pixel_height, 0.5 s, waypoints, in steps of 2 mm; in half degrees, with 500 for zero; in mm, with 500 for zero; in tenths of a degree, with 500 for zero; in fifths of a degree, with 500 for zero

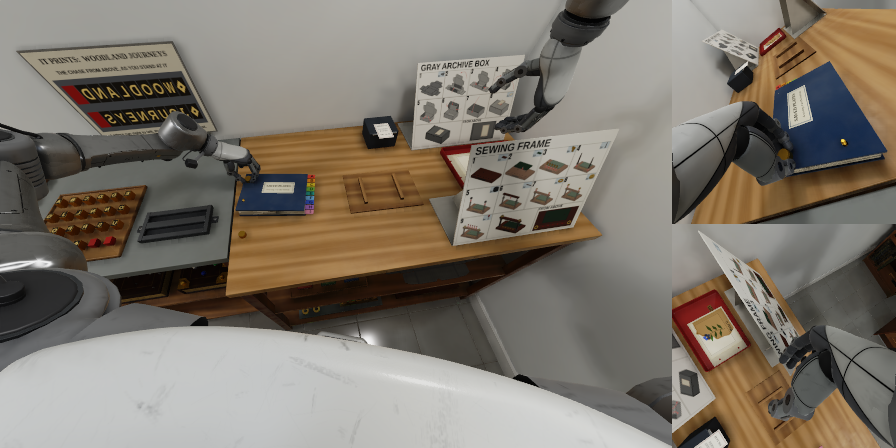R 369 275 489, -27 76 59, 46 64 -62, 60, tips 12 13 134, 25 88 135, 7 89 136, -11 89 131. L -312 580 557, 0 100 0, -95 0 -32, 14, tips 16 -36 133, 25 -64 134, 6 -68 135, -11 -44 68. Base. Head 9 57. Camera 1512, 0 84 54, 100 0 0

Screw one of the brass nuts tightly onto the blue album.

R502103618500500500499t500500500i500500500m500500500r500500500 L246178465499615501486t500487495i500503499m500510497r500499494 B500500500
